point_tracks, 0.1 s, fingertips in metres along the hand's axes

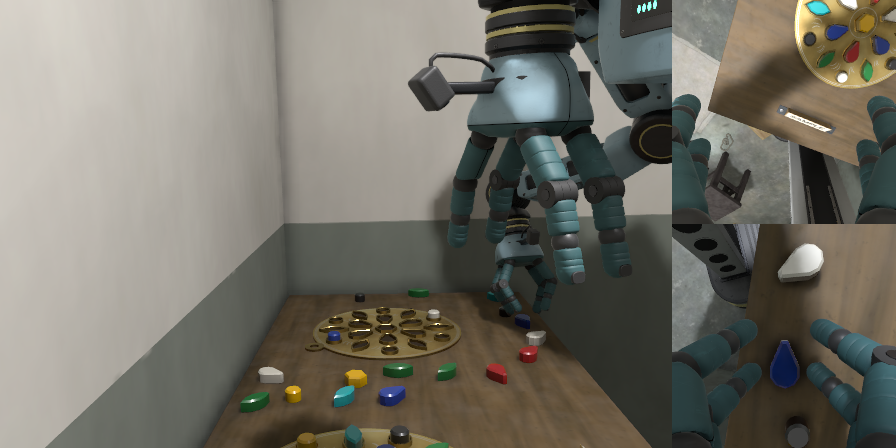R 357 152 1086, 8 96 -28, -99 5 -9, 36, tips 19 -26 131, 19 26 131, -19 26 131, -19 -26 131. L 141 14 428, 4 99 16, -33 -13 93, 112, tips 19 66 131, 19 -66 131, -19 -66 131, -19 66 131. Base. Camera 374, -4 -99 -15
0: (515.5, 242.5, 1.119)
1: (540.3, 303.5, 1.088)
2: (511.4, 305.4, 1.083)
3 thumb: (0.019, -0.026, 0.131)
4 index: (0.019, 0.026, 0.131)
5 middle: (-0.019, 0.026, 0.131)
6 ring: (-0.019, -0.026, 0.131)
10: (527.7, 75.0, 0.409)
11: (475.6, 229.1, 0.490)
12: (592.4, 259.1, 0.367)
13 thumb: (0.019, 0.066, 0.131)
14 index: (0.019, -0.066, 0.131)
15 middle: (-0.019, -0.066, 0.131)
16 ring: (-0.019, 0.066, 0.131)
base: (0.000, 0.000, 0.000)

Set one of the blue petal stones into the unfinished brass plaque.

0: (515.1, 249.7, 1.121)
1: (539.8, 310.9, 1.090)
2: (510.9, 312.8, 1.085)
6 ring: (-0.019, -0.025, 0.131)
10: (527.7, 75.0, 0.410)
11: (475.6, 229.1, 0.490)
12: (592.4, 259.0, 0.367)
